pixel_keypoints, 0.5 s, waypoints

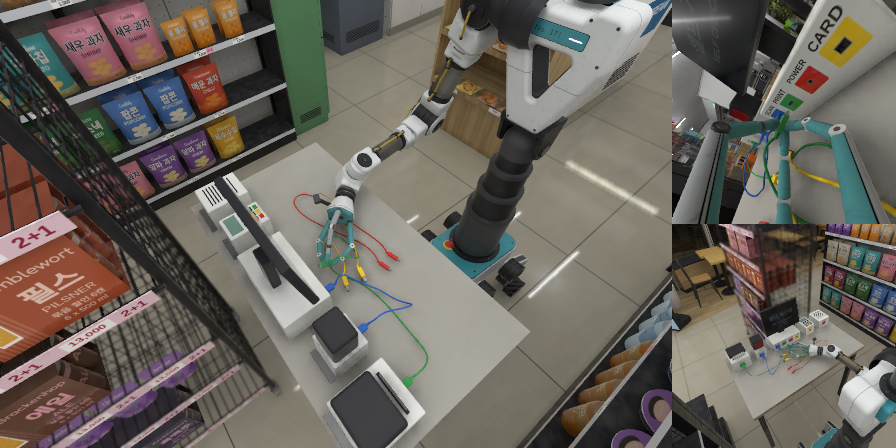R -21 101 871, -22 83 -51, 11 54 83, 3, tips 0 -13 198, 5 3 197, -4 3 196. Base. Camera 801, -6 -60 -80

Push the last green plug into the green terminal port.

R497502502485553491488564513t500531486i483475488m514479491 B500500500
